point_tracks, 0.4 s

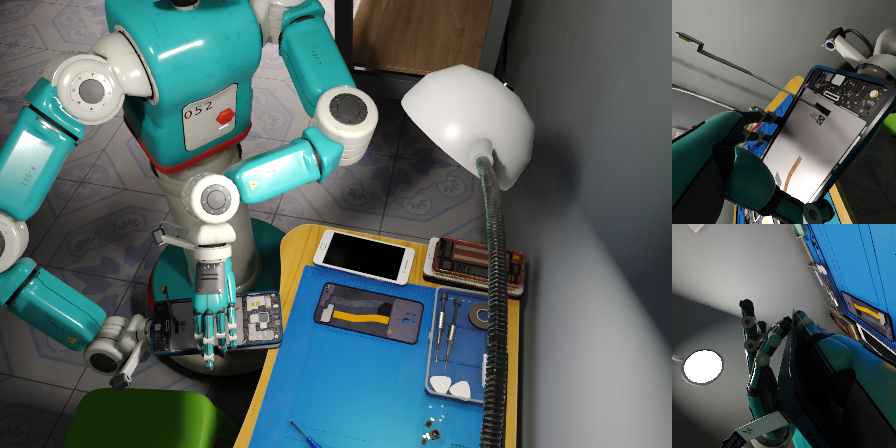R -161 111 705, 47 -57 -68, 88 27 38, 21, tips 37 69 49, 18 96 63, 3 102 66, -12 97 63, -26 81 56. L -156 125 738, 2 70 71, -2 -71 70, 63, tips 12 10 76, 15 -73 79, 3 -102 67, -8 -70 80, -24 -80 57. Camera 782, 0 -64 -77
0: (174.3, 355.8, 0.787)
1: (185.4, 311.4, 0.698)
2: (218.1, 318.4, 0.713)
3: (0.037, 0.069, 0.049)
4: (0.018, 0.096, 0.063)
5: (0.003, 0.102, 0.066)
6: (-0.012, 0.097, 0.063)
7: (-0.026, 0.081, 0.056)
10: (193.8, 259.5, 0.653)
11: (215.9, 295.5, 0.768)
12: (207.2, 350.3, 0.709)
13: (0.012, 0.010, 0.076)
14: (0.015, -0.073, 0.079)
15: (0.003, -0.102, 0.067)
16: (-0.008, -0.070, 0.080)
17: (-0.024, -0.080, 0.057)

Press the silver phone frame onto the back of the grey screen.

0: (174.4, 355.7, 0.786)
1: (185.5, 311.2, 0.697)
2: (218.0, 318.2, 0.713)
3: (0.038, 0.068, 0.050)
4: (0.019, 0.096, 0.062)
5: (0.003, 0.101, 0.067)
7: (-0.026, 0.081, 0.057)
10: (191.1, 254.5, 0.644)
11: (214.8, 292.4, 0.758)
12: (205.2, 347.4, 0.699)
13: (0.011, 0.008, 0.076)
14: (0.015, -0.071, 0.080)
16: (-0.007, -0.060, 0.082)
17: (-0.024, -0.081, 0.057)
